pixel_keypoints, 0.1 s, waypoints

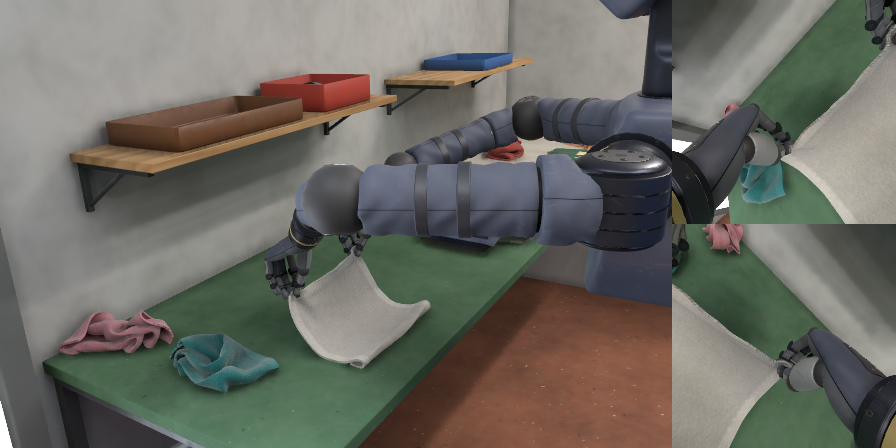R 47 64 1443, 5 95 32, -89 -10 44, 0, tips 15 47 121, 21 59 126, 4 55 124, -13 50 122, -28 52 109. L -79 130 1269, 6 95 32, 69 19 -70, 0, tips 12 -43 124, 22 -49 125, 8 -54 127, -13 -47 122, -28 -49 109. Base. Camera 647, -5 -95 -32

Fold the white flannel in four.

R507479517514553517506552517t506534478i498472487m501489495r500500500l500501500 L444526519452611519445607518t509457473i496525486m496516491r500499500l500498500 B499500500
